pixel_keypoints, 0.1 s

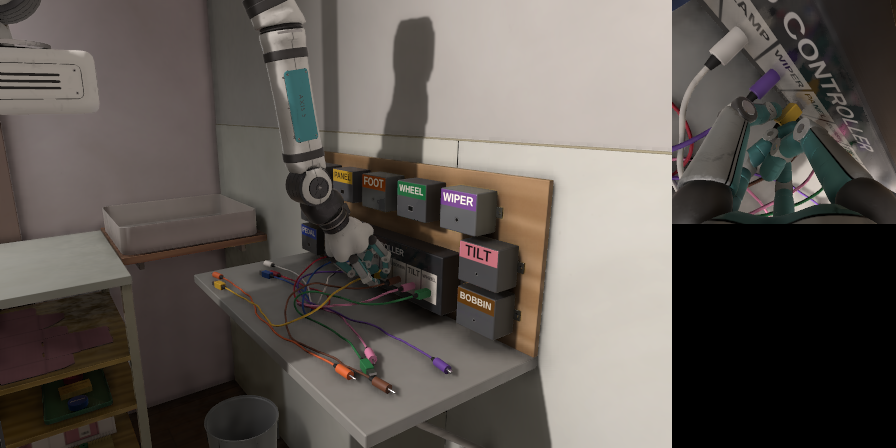R 80 106 1011, 52 71 48, 51 19 -84, 23, tips 0 -18 147, -20 6 98, 11 16 147, -13 17 147, 9 3 130. Base. Camera 415, -2 -97 -24

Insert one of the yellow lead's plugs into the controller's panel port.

R508514500532570497541576504t500509497i500500500m498497500r503496498l500500500 B500500500
